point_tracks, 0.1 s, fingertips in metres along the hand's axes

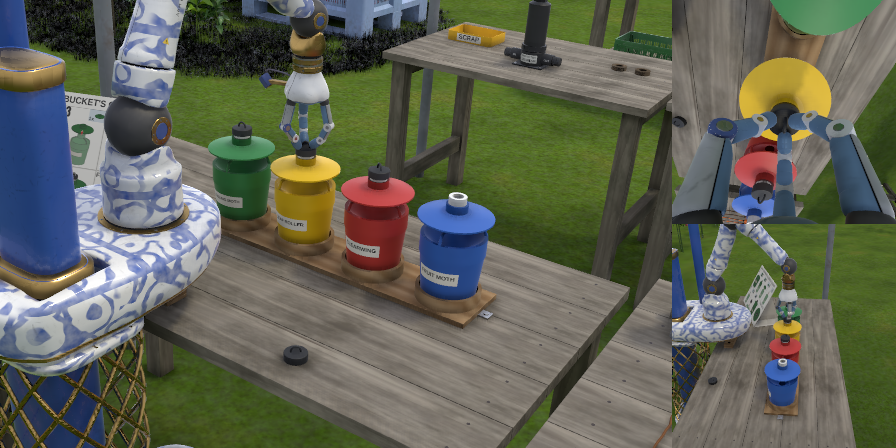R -62 -168 1765, -4 90 43, 78 -24 58, 17, tips 0 -18 145, 13 7 144, -14 9 144. Base. Camera 875, 4 -90 -44
0: (306.0, 83.2, 1.713)
1: (297.0, 142.2, 1.754)
2: (311.6, 138.7, 1.775)
3 thumb: (0.000, -0.018, 0.145)
4 index: (0.013, 0.007, 0.144)
5 middle: (-0.014, 0.009, 0.144)
base: (0.000, 0.000, 0.000)

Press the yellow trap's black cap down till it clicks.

0: (305.8, 77.0, 1.706)
1: (293.9, 137.1, 1.744)
2: (315.0, 132.0, 1.775)
3 thumb: (0.000, -0.025, 0.147)
4 index: (0.022, 0.013, 0.146)
5 middle: (-0.021, 0.012, 0.147)
